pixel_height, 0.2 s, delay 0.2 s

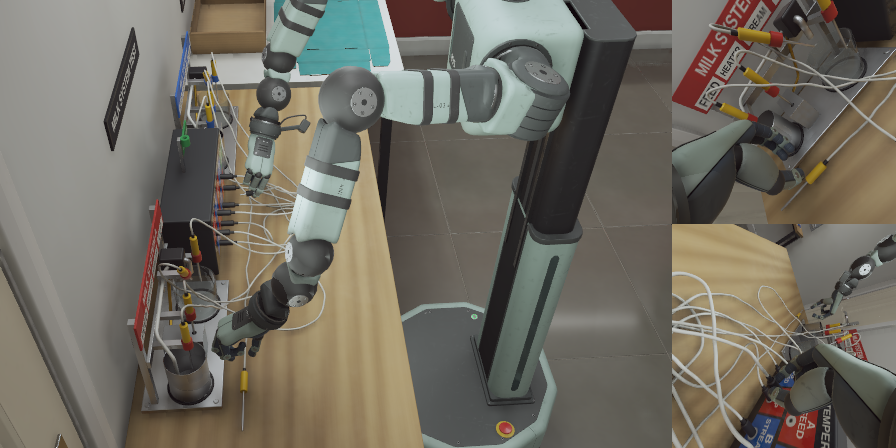R -162 938 1109, -34 94 -2, 6 0 -100, 0, tips 12 31 103, 15 49 104, 6 38 52, -8 31 50. L -150 957 713, 2 100 -1, 100 -2 5, 21, tips 13 -23 104, 20 -57 105, 5 -56 105, -9 -33 55. Base. Camera 1039, 1 68 73, 100 -1 0

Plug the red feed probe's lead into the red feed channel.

R240190098501511500499t503513495i501487494m500500500r500501500 L241351082500500500501t500500500i500500500m500500500r500500500 B500500500
